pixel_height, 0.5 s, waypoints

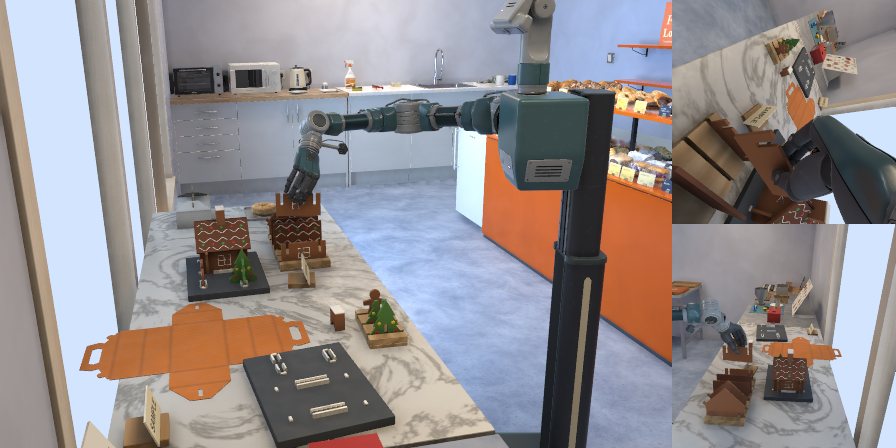R -112 447 1713, -44 89 -9, 26 3 -96, 1, tips 16 37 124, 21 54 126, 4 53 125, -13 50 122, -28 51 110. Base. Camera 630, -1 29 96, 100 2 0

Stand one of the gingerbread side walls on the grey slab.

R297198183500500500499t499512496i499492497m500498499r500498499l500501500 B517587534
